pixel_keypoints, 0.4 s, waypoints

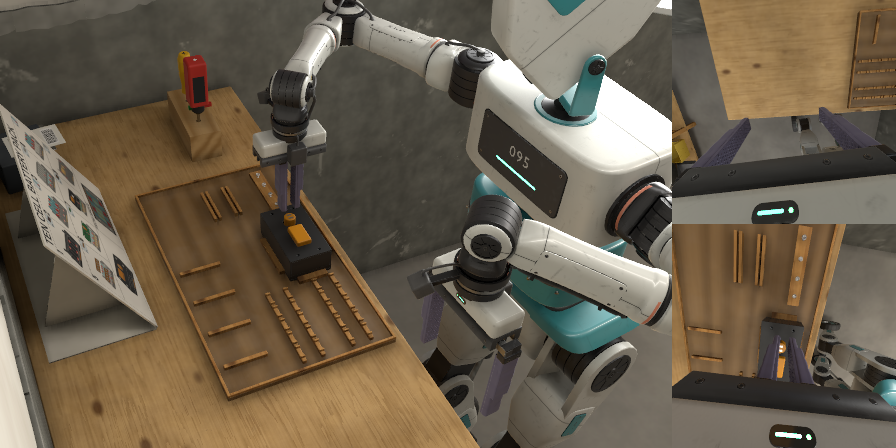R -92 -44 1615, -5 74 67, 90 -26 35, 15. L 167 196 1126, -5 74 67, -50 -60 62, 128. Base. Camera 1154, 5 -74 -67

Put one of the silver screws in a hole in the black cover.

R441381553433454551448448550 B500500500
